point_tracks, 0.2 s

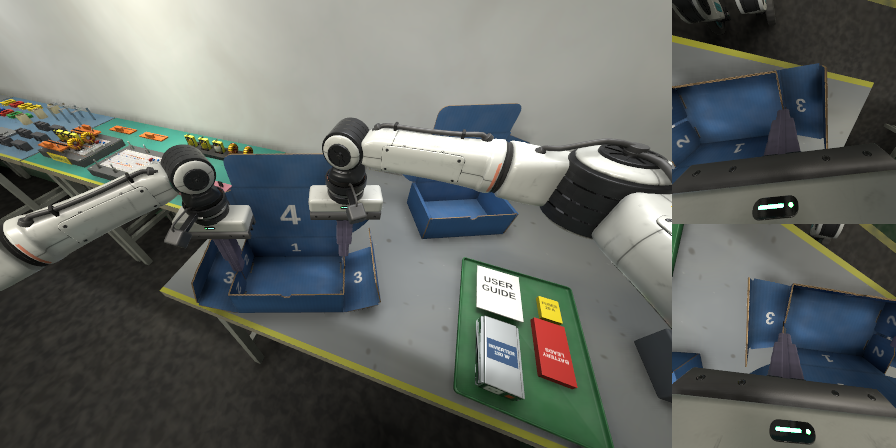R 17 57 561, 0 68 73, -100 0 0, 0. L -225 92 570, 0 68 73, -100 1 -1, 0. Base. Head 0 47. Camera 561, 0 -68 -73
0: (344.0, 209.8, 0.473)
1: (347.1, 248.0, 0.561)
2: (338.2, 248.0, 0.561)
10: (219.1, 228.6, 0.482)
11: (232.6, 263.3, 0.570)
12: (241.3, 263.2, 0.570)
base: (0.000, 0.000, 0.000)
head: (-0.005, 0.820)

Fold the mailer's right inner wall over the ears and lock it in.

0: (344.5, 198.1, 0.448)
1: (356.6, 239.8, 0.536)
2: (328.8, 240.1, 0.535)
10: (220.0, 231.2, 0.487)
11: (233.2, 265.2, 0.575)
12: (241.9, 265.2, 0.575)
